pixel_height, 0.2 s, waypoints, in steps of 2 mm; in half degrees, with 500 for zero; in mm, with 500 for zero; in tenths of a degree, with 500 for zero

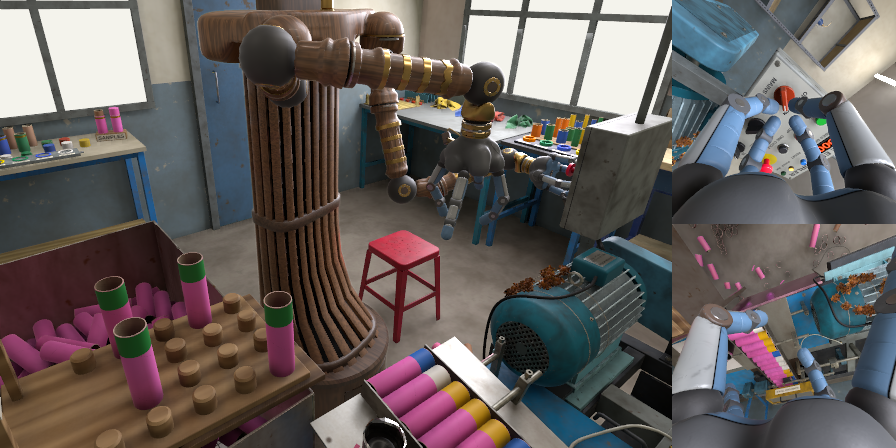R 291 431 901, 1 100 0, 88 -1 -47, 70, tips 0 -45 179, 146 0 157, 0 45 179, -144 0 160. L 818 537 1368, 59 0 -81, 80 -9 59, 22, tips 0 22 178, 21 -2 177, 1 -20 177, -20 4 177. Base. Camera 1598, 0 45 89, 100 -1 0

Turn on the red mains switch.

R463212583500500499500t500500500i500500500m499500501r496500497 L564176530494501507519t500508501i509501501m499490502r490497502 B500500500
